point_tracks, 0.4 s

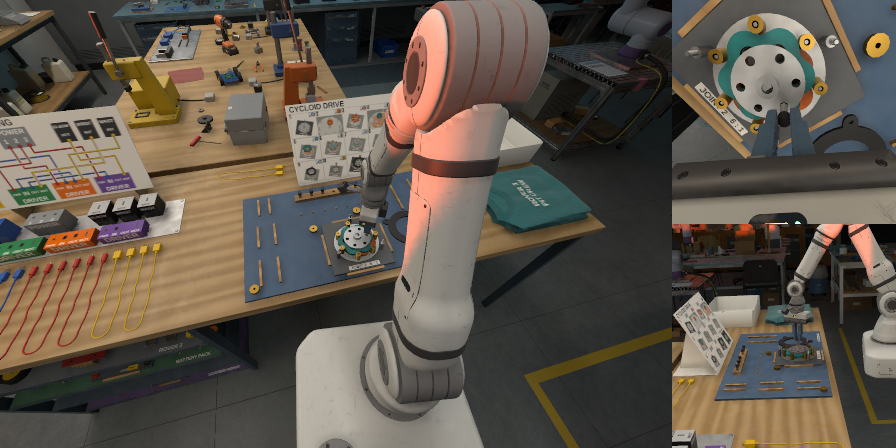R 101 11 776, 0 62 79, 26 -76 59, 12. Base. Head -6 52. Camera 708, 0 -62 -79
0: (371.4, 200.1, 0.682)
1: (366.0, 230.4, 0.767)
2: (368.0, 222.5, 0.786)
base: (0.000, 0.000, 0.000)
head: (-0.112, 0.906)

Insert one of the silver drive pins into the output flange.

0: (371.1, 201.6, 0.687)
1: (366.2, 230.1, 0.775)
2: (367.4, 225.2, 0.787)
